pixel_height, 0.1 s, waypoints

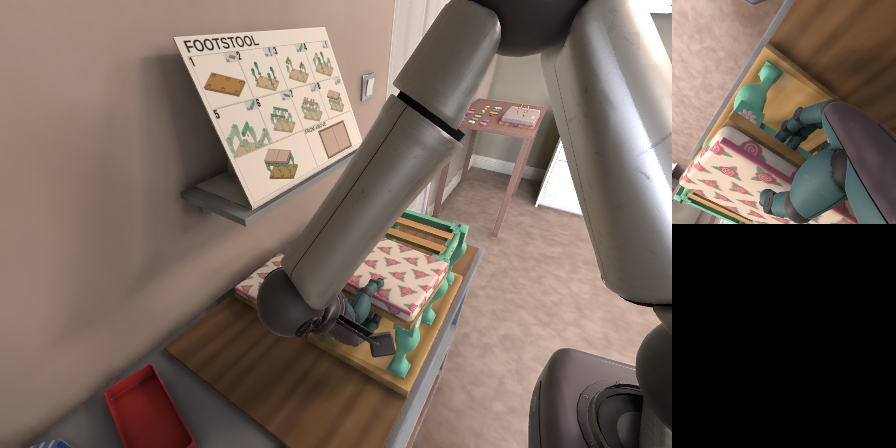R 73 424 406, 57 17 81, -10 99 -14, 51, tips 15 14 124, 24 80 125, 6 80 125, -10 40 66, -22 40 59. Base. Camera 659, 1 55 84, 100 -1 0

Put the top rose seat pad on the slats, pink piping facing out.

R380305235495500504500t500501500i500500500m500500500r500500500l500500499 B500501500
